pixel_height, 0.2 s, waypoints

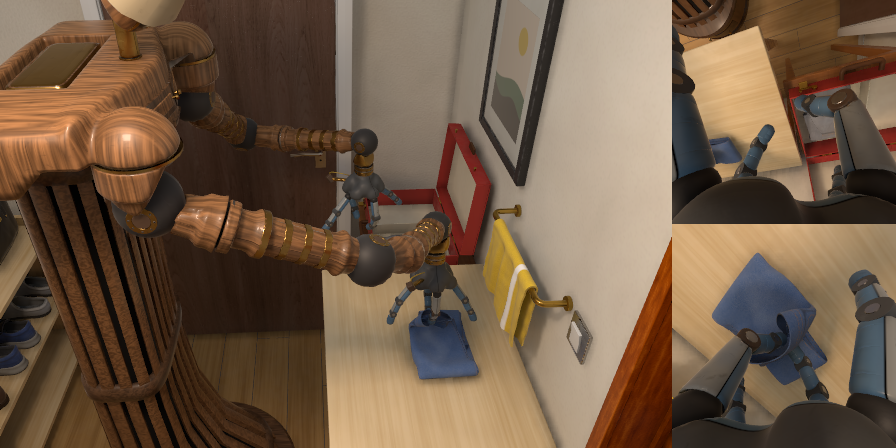R 262 1186 1191, 0 97 -25, -5 25 97, 6, tips 0 -7 176, 116 0 177, 1 19 177, -121 0 175. L 79 1093 1551, 0 100 0, -54 0 84, 50, tips 0 35 179, 146 0 158, 0 -35 179, -146 0 158. Base. Camera 1341, 0 58 81, 100 1 0

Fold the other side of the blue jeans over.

R428316141498500499494t500517488i500500500m499473483r500500500 L362218248500500500499t500501500i500500500m500500501r500500500 B500500500
